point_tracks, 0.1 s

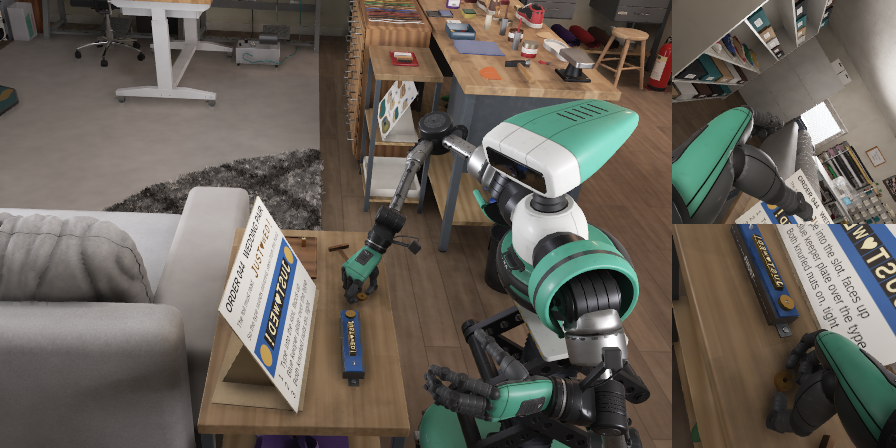R 64 193 1619, -4 84 54, -72 35 -60, 20, tips 17 22 107, 17 71 107, 6 43 74, -10 40 66, -21 39 60. L 182 192 927, -70 -50 50, 70 -36 62, 96, tips 15 12 123, 21 -106 124, 4 -106 125, -13 -107 122, -28 -104 102. Base. Camera 1029, 6 -84 -54
0: (363.0, 260.3, 1.555)
1: (365.2, 294.7, 1.631)
2: (354.5, 301.2, 1.608)
3: (0.017, 0.022, 0.107)
4: (0.017, 0.071, 0.107)
5: (0.006, 0.043, 0.074)
6: (-0.010, 0.040, 0.066)
7: (-0.021, 0.039, 0.060)
10: (528.1, 406.1, 0.867)
11: (480.2, 334.8, 0.963)
12: (434.8, 373.4, 0.892)
13: (0.015, 0.012, 0.123)
14: (0.021, -0.106, 0.124)
15: (0.004, -0.106, 0.125)
16: (-0.013, -0.107, 0.122)
17: (-0.028, -0.104, 0.102)
base: (0.000, 0.000, 0.000)

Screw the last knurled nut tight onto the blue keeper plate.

0: (362.9, 260.5, 1.555)
1: (364.9, 295.1, 1.631)
2: (354.8, 301.2, 1.609)
3: (0.017, 0.025, 0.106)
4: (0.017, 0.069, 0.108)
5: (0.006, 0.043, 0.073)
7: (-0.021, 0.039, 0.059)
10: (528.1, 406.1, 0.867)
11: (480.2, 334.7, 0.963)
12: (434.8, 373.4, 0.892)
